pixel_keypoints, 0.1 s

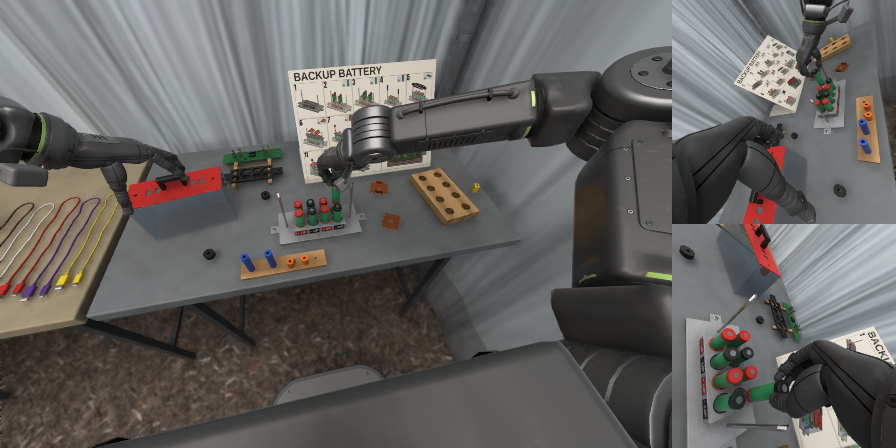R -2 -96 546, 12 47 88, -75 -53 39, 14, tips 13 26 104, 20 52 105, 5 53 105, -8 36 47, -18 35 43. L -303 -56 393, 0 60 80, -56 66 -50, 81, tips 13 10 103, 18 -89 104, 3 -90 105, -11 -90 102, -24 -88 86. Base. Camera 506, 0 -61 -80

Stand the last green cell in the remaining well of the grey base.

R490398547502453543495447533t500511497i499496499m500493497r500500500l500500500 L264350500 B500500500
